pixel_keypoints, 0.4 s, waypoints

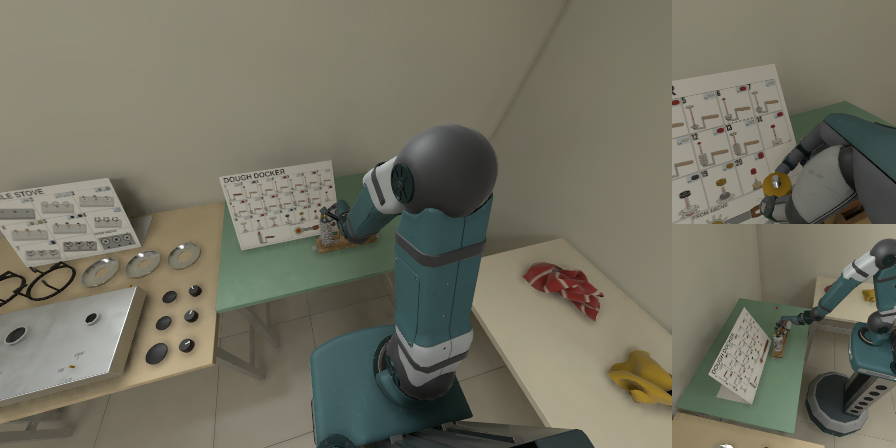R -38 -30 795, -65 21 73, 44 -69 58, 13, tips 14 27 124, 15 65 125, 7 44 64. Base. Head -10 50. Camera 778, 0 -64 -77

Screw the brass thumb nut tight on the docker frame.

R514479503487489503491483494t503516496i502485495m500502499 B500500500
